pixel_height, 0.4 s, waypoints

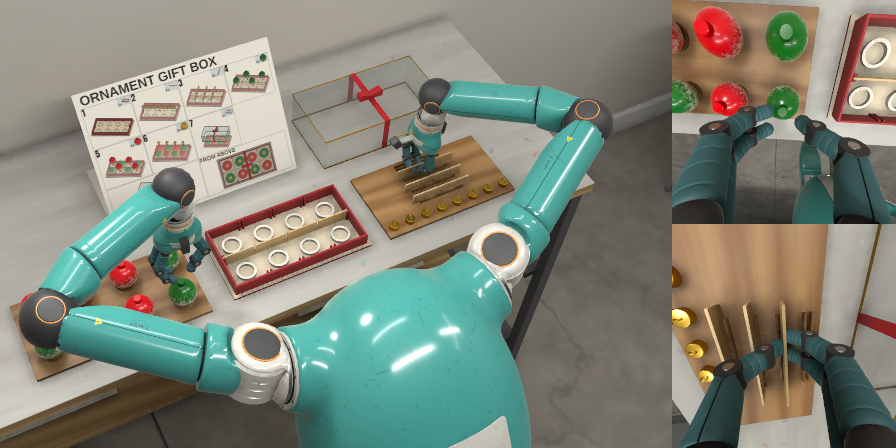R 254 1501 1348, -4 99 9, -47 -10 88, 0, tips 0 -7 144, 12 7 146, -12 7 146. L -219 1432 1004, -3 100 -1, 88 3 47, 23, tips 0 21 145, 12 -19 147, -12 -19 147. Base. Camera 1543, 4 79 62, 100 -5 0

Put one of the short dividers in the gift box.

R402164070499481500500t500524485i500481490m500480490 L180269110500500500499t500500500i500500500m500500500 B500500500
